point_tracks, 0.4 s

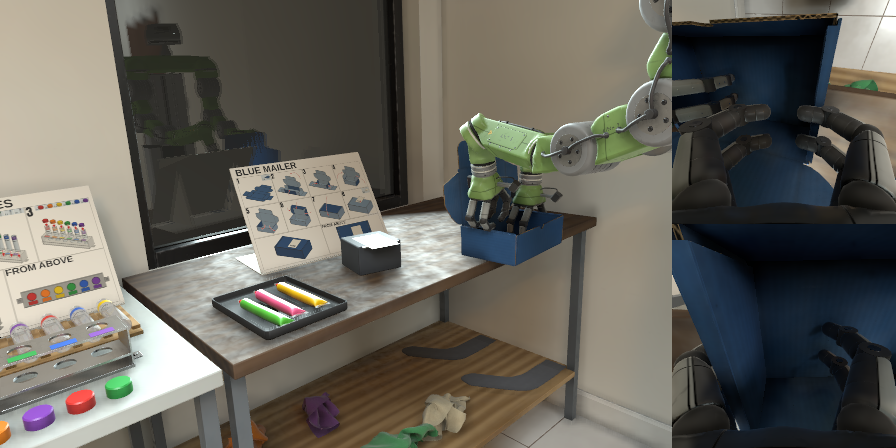R 543 32 1431, 2 97 25, -74 19 -65, 85, tips 18 -51 146, 18 50 147, -18 50 147, -18 -50 147. L 403 2 1307, 24 86 44, -70 47 -54, 25, tips 18 20 130, 18 -21 131, -18 -21 130, -18 21 131. Base. Camera 426, -7 -97 -24
0: (528.4, 193.0, 1.401)
1: (534.2, 230.7, 1.465)
2: (516.2, 238.1, 1.397)
3: (0.018, -0.051, 0.146)
4: (0.018, 0.050, 0.147)
5: (-0.018, 0.050, 0.147)
6: (-0.018, -0.050, 0.147)
10: (484.6, 182.2, 1.254)
11: (484.9, 227.8, 1.295)
12: (494.2, 219.5, 1.319)
13: (0.018, 0.020, 0.130)
14: (0.018, -0.021, 0.131)
15: (-0.018, -0.021, 0.130)
16: (-0.018, 0.021, 0.131)
base: (0.000, 0.000, 0.000)

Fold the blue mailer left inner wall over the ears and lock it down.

0: (529.7, 200.1, 1.397)
1: (535.3, 236.9, 1.460)
2: (520.0, 245.1, 1.403)
3: (0.018, -0.050, 0.146)
4: (0.018, 0.042, 0.149)
5: (-0.018, 0.051, 0.147)
6: (-0.018, -0.049, 0.147)
10: (488.3, 196.1, 1.253)
11: (488.5, 241.3, 1.294)
12: (497.9, 232.6, 1.319)
13: (0.018, 0.021, 0.131)
base: (0.000, 0.000, 0.001)
